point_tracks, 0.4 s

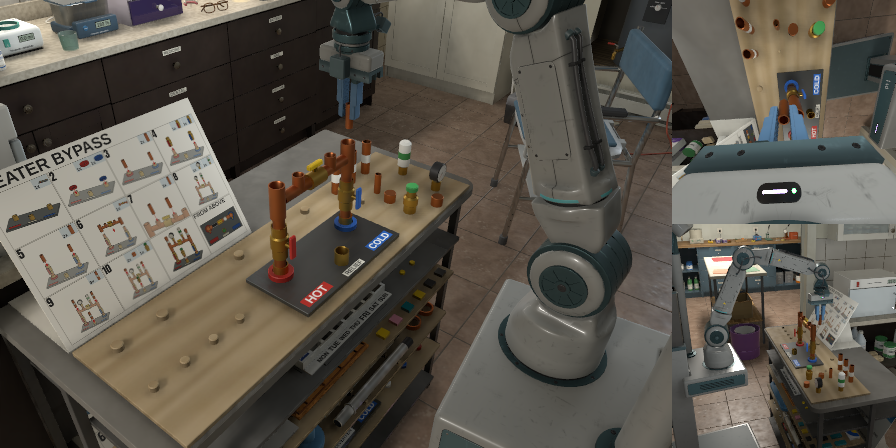R 25 -216 1057, -2 82 58, 80 36 -47, 15. Base. Camera 696, 2 -82 -58
0: (350.5, 46.9, 0.988)
1: (340.6, 107.3, 1.066)
2: (355.6, 112.1, 1.049)
base: (0.000, 0.000, 0.000)

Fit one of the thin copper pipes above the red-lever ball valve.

0: (328.7, 53.3, 0.930)
1: (323.2, 117.9, 1.004)
2: (332.0, 120.9, 0.995)
